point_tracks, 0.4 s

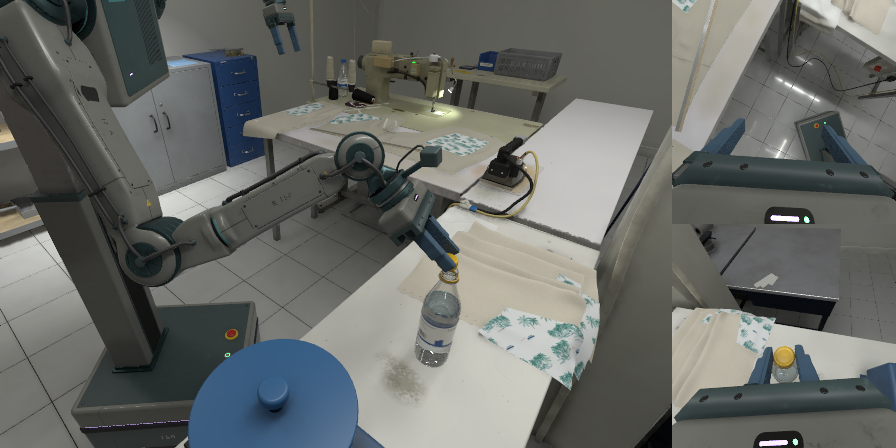R 176 50 573, 67 73 12, -39 49 -77, 31. L -147 -553 1149, 27 88 39, -30 47 -83, 110. Camera 594, 1 -84 -55
0: (397.2, 198.2, 0.558)
1: (449.4, 245.8, 0.592)
2: (444.4, 263.9, 0.553)
10: (275.5, 5.3, 1.101)
11: (279.5, 49.1, 1.095)
12: (296.4, 46.3, 1.203)

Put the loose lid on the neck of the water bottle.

0: (401.7, 201.8, 0.563)
1: (452.0, 253.9, 0.586)
2: (450.1, 261.0, 0.570)
10: (275.2, 5.2, 1.101)
11: (279.2, 49.1, 1.094)
12: (296.2, 46.2, 1.202)
